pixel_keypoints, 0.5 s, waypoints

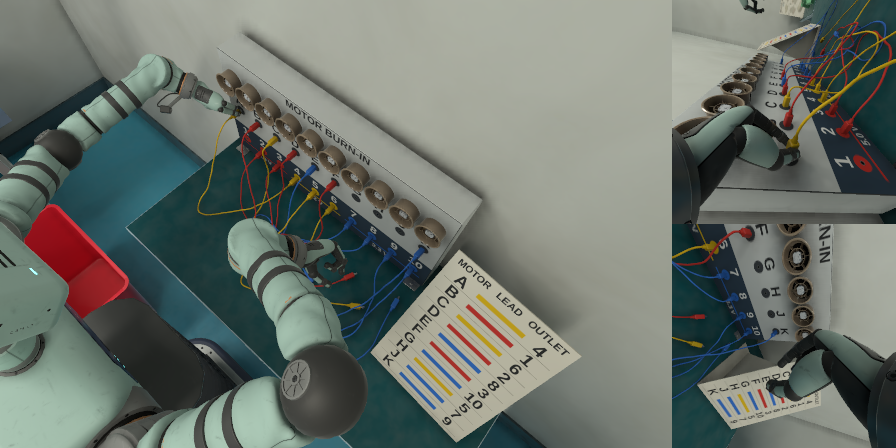R -3 99 816, 39 73 57, 69 -64 35, 12, tips 13 22 104, 13 57 105, 6 36 62. L -269 -295 1136, 50 12 86, -77 -39 51, 0, tips 15 -30 104, 13 -49 105, 5 -38 53. Base. Camera 1075, 4 -45 -89

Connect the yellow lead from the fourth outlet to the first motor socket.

R471508502491585500504565503t500500500i500501500m500500500 L365306505398329503401331506t501474487i506526486m500500501 B500500500
